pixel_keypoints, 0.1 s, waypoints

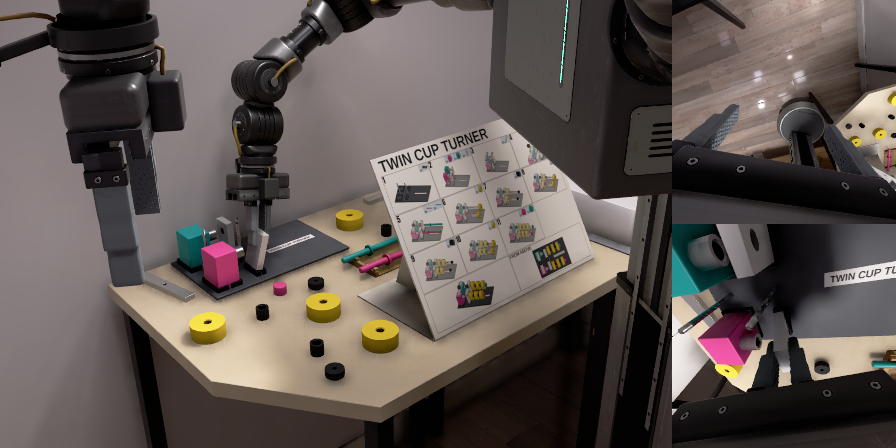R -143 28 1374, -1 99 11, 76 -7 65, 14. L -146 4 551, 4 91 42, -12 -41 90, 110. Camera 668, -4 -91 -42

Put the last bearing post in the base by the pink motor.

R424425500420522503429521497 L275266500311457500291569500
